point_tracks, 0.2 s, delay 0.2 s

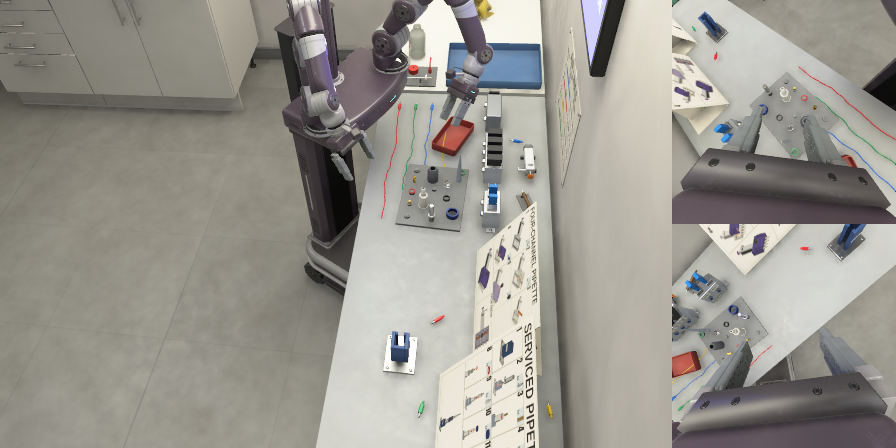R 69 -173 1890, 45 74 50, -64 65 -39, 94. L 371 -342 2080, -37 88 30, -40 -44 80, 58. Base. Camera 1707, -10 -64 -76
0: (340.4, 131.4, 1.829)
1: (370.3, 152.7, 1.912)
2: (346.0, 176.5, 1.867)
10: (465.1, 83.3, 2.045)
11: (442.7, 114.4, 2.112)
12: (455.7, 121.8, 2.049)
base: (0.000, 0.000, 0.000)

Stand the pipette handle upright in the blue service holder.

0: (340.7, 131.5, 1.829)
1: (370.6, 152.8, 1.912)
2: (346.3, 176.6, 1.867)
10: (486.5, 91.3, 2.075)
11: (465.9, 123.1, 2.139)
12: (482.6, 130.2, 2.093)
